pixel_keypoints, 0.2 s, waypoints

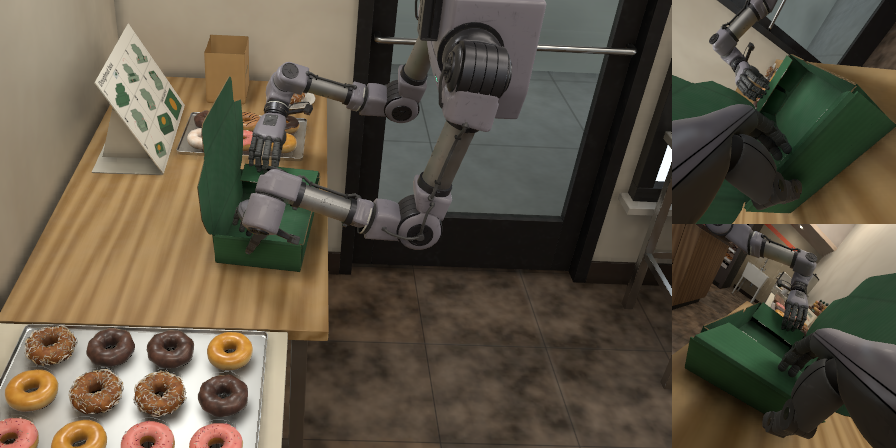R -163 -147 1960, -10 96 27, -12 25 -96, 56, tips 15 12 124, 24 82 126, 5 84 125, -14 82 122, -35 82 110. L -191 38 1712, -37 63 68, -11 70 -71, 35, tips 15 -22 124, 23 -71 125, 5 -71 126, -13 -72 122, -33 -73 109. Base. Camera 1922, 5 -82 -57

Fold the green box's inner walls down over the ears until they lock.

R440348500440412499435419503t500500500i500500500m500496500r500500500l500500500 L432472500t500500500i500500500m500500500r500499500l500500500 B500500500
